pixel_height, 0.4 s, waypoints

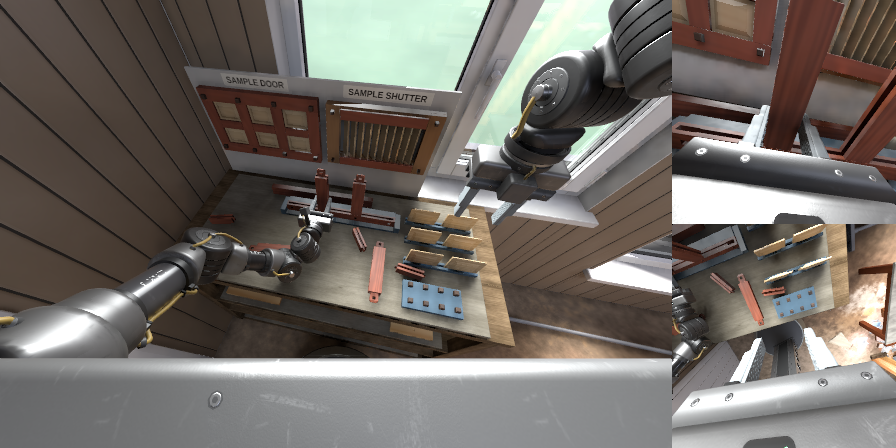R 260 320 254, 0 100 0, 96 0 -28, 56. L -47 610 543, 21 5 98, 98 1 -22, 39. Base. Head 0 54. Camera 708, 0 81 58, 100 0 0

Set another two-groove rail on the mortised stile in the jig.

R477212388 L322200095499500500520 B500500500 E500500
